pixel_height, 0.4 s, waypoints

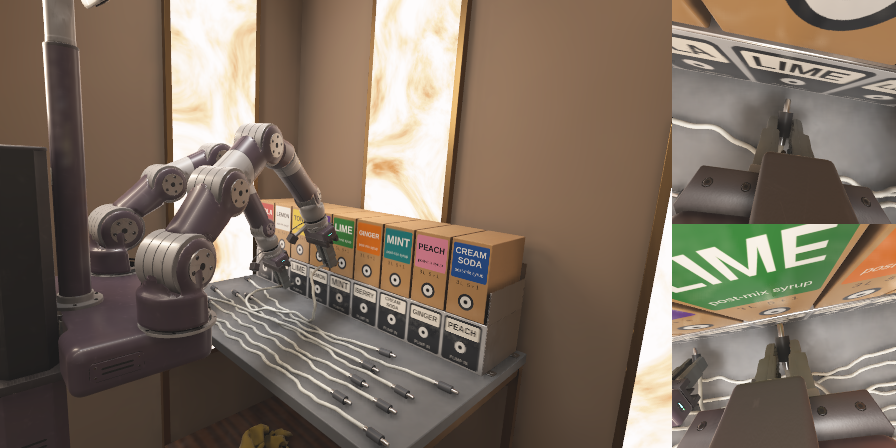R -5 309 1162, 31 90 29, 68 0 -73, 16. L -159 436 1314, 30 91 29, 69 1 -73, 16. Base. Camera 488, 1 16 99, 100 -5 0

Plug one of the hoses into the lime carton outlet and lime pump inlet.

R329261176500499500484 L286280059500500500484 B500500500
